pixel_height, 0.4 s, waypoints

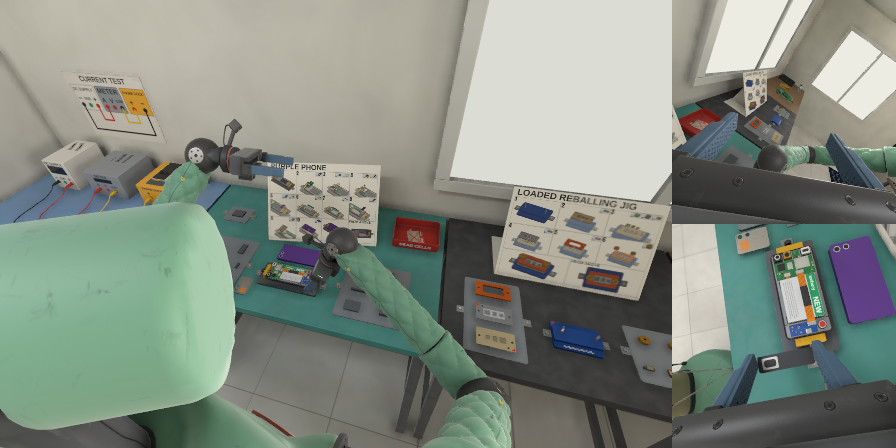R -107 827 664, -47 87 14, 28 0 96, 68. L -149 451 723, 99 12 -11, -6 -33 -94, 110. Base. Camera 916, -3 67 74, 100 4 0

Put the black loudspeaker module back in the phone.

R305269076500501500490 L283165465 B500500500
